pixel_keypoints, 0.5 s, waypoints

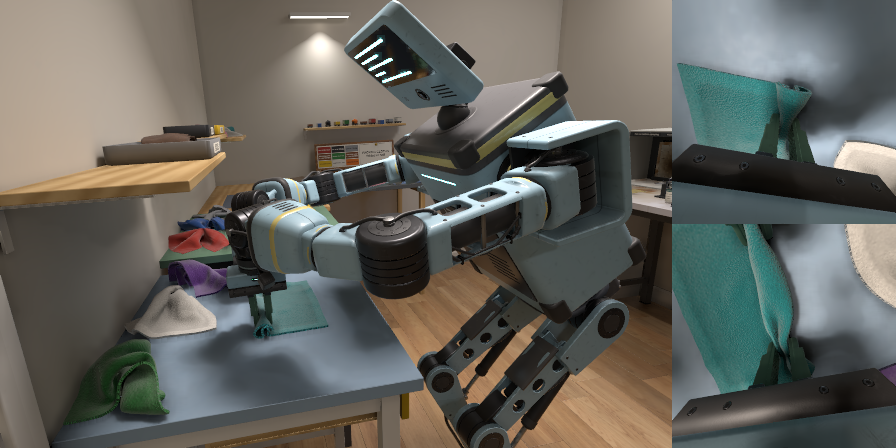R -179 162 940, 11 99 4, -98 12 -17, 15. L -151 197 807, 6 93 36, -98 12 -17, 14. Base. Camera 1162, -5 -97 -25

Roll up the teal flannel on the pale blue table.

R430519505433594501421593500 L433555502421634495435634495
